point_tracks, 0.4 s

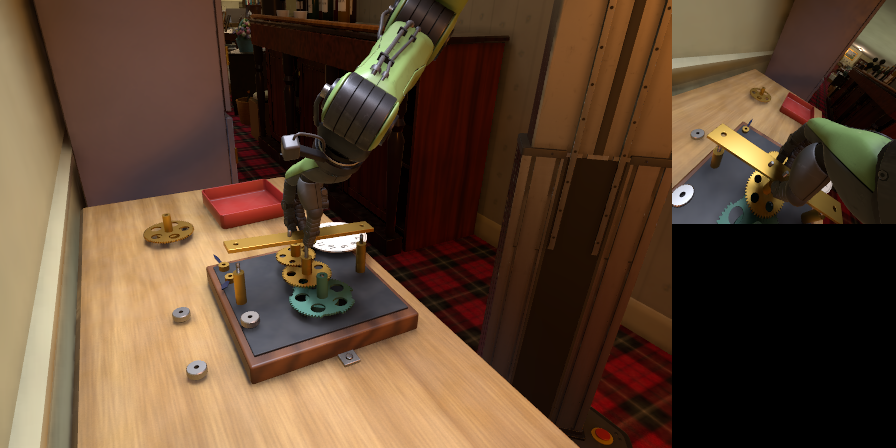R -48 12 657, -7 91 42, -44 -40 80, 23, tips 15 27 124, 24 65 125, 6 65 125, -10 42 57. Base. Camera 430, 1 -90 -44
0: (306.3, 151.5, 0.607)
1: (308.2, 237.7, 0.640)
2: (296.9, 225.4, 0.674)
3: (0.015, 0.027, 0.124)
4: (0.024, 0.065, 0.125)
5: (0.006, 0.065, 0.125)
6: (-0.010, 0.042, 0.057)
base: (0.000, 0.000, 0.000)

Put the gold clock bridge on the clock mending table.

0: (311.8, 132.4, 0.599)
1: (306.8, 219.1, 0.634)
2: (299.2, 211.6, 0.657)
3: (0.017, 0.047, 0.118)
4: (0.023, 0.055, 0.122)
5: (0.006, 0.056, 0.121)
6: (-0.010, 0.042, 0.056)
